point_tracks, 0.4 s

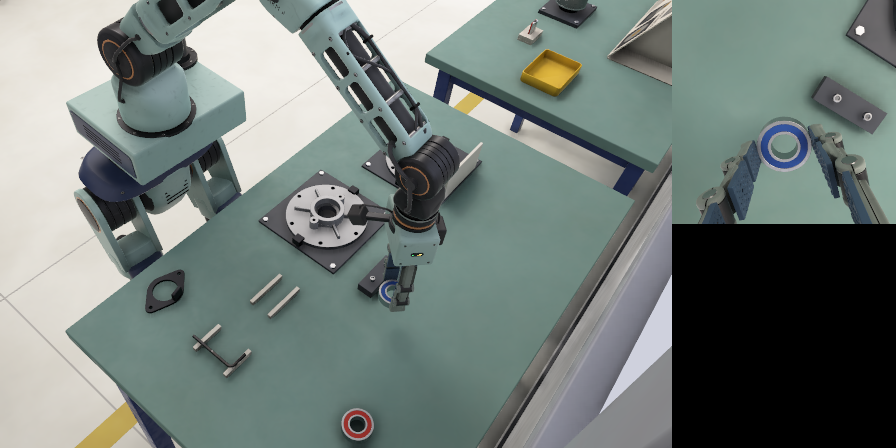R 100 106 970, -7 65 76, -12 -76 64, 51. Camera 1769, 5 -64 -77
0: (405.9, 241.5, 0.879)
1: (397.9, 303.2, 0.948)
2: (390.3, 268.4, 0.993)

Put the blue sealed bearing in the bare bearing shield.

0: (377.6, 198.0, 0.934)
1: (372.0, 256.2, 1.007)
2: (362.6, 230.3, 1.043)
